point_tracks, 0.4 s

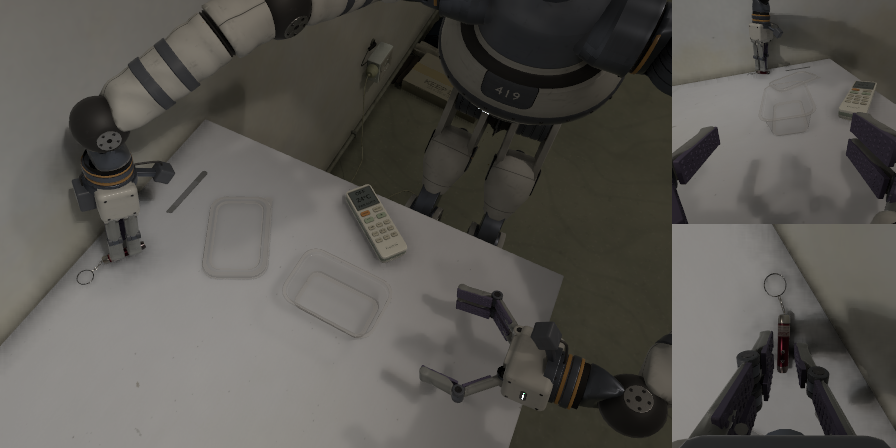R -335 25 804, -19 64 75, -49 -72 49, 22. L 138 143 684, -86 -27 43, 50 -64 59, 120. Camera 743, 2 -53 -85
0: (111.0, 185.6, 0.715)
1: (124.9, 248.6, 0.794)
2: (117.3, 229.0, 0.814)
10: (531.4, 366.2, 0.633)
11: (457.6, 293.1, 0.726)
12: (417.9, 373.4, 0.643)

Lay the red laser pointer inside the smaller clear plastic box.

0: (112.9, 194.6, 0.728)
1: (126.1, 255.9, 0.807)
2: (118.6, 236.4, 0.828)
10: (531.2, 366.2, 0.633)
11: (457.6, 293.1, 0.726)
12: (417.8, 373.4, 0.643)
